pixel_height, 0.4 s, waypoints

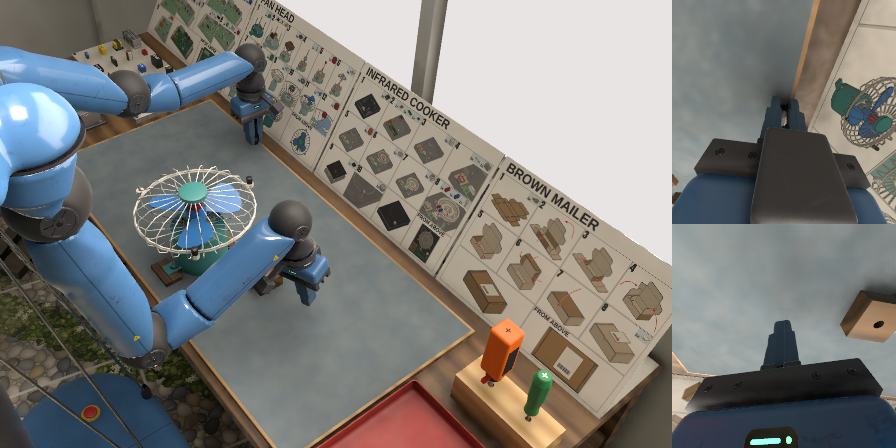R -20 1073 900, 14 99 8, -84 8 53, 0. L -173 1103 1445, 0 100 0, 79 0 62, 12. Base. Camera 1131, 2 70 72, 100 -3 0

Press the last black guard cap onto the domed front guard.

R307260158500500500501 L251103129500500500488 B500500500
